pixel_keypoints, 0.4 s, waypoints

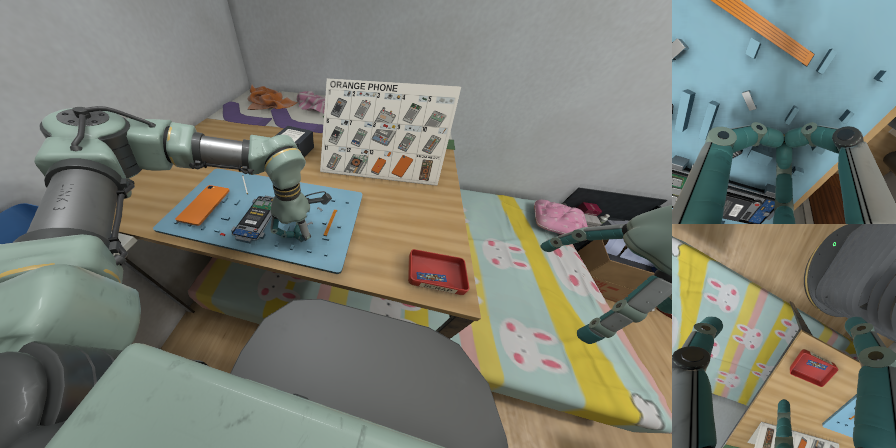R 377 95 319, 0 66 75, -97 -19 17, 142, tips 0 -82 147, 71 41 147, -71 41 147. L -112 32 624, -1 69 73, 70 52 -48, 4, tips 0 10 132, 8 -5 133, -9 -5 133. Base. Camera 500, 0 -66 -75

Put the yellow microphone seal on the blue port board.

R859520500 L443459471453512479449508472t500498498i496502497m504502497 B500500500
